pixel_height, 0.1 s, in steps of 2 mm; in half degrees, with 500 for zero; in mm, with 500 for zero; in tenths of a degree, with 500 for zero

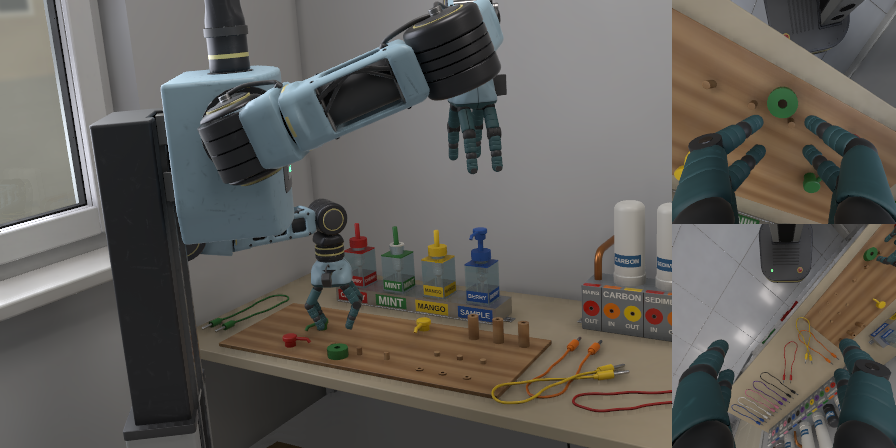R 195 225 1285, 0 100 0, -8 0 100, 112, tips 19 -66 131, 19 66 131, -19 66 131, -19 -66 131. L -52 604 1641, 0 100 0, -99 0 12, 42, tips 19 29 131, 19 -29 131, -19 -29 131, -19 29 132. Base. Camera 1482, -2 24 97, 100 8 0

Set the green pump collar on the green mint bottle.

R473156628 L335331431500483500501i500500500m500499500r500500500 B500500500
